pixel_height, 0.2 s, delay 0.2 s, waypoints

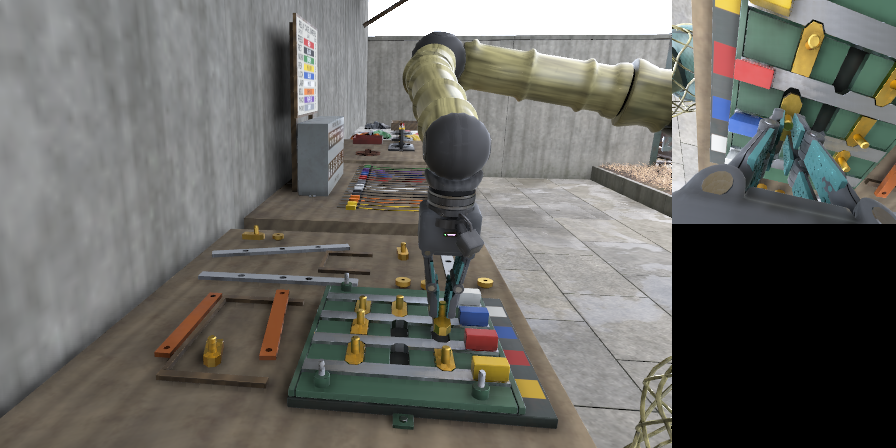R 159 298 681, 1 99 14, -99 -1 12, 11. Base. Camera 373, 0 26 97, 100 -1 0

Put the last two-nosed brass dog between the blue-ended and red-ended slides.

R440304066499500498489 B500500500
